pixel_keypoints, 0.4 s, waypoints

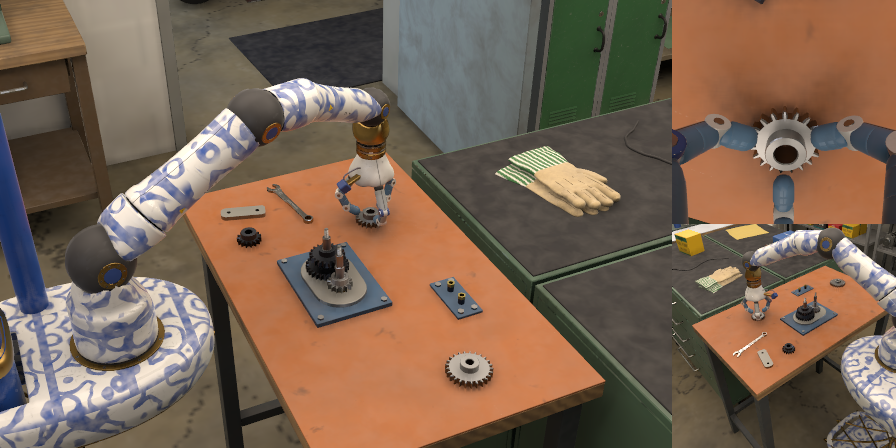R 74 -19 1899, 2 82 57, -36 -52 77, 46, tips 0 -31 132, 27 16 132, -27 15 132. Base. Camera 1078, -2 -82 -57

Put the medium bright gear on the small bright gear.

R534412500540496502529475499t500503500i497498500m503498500
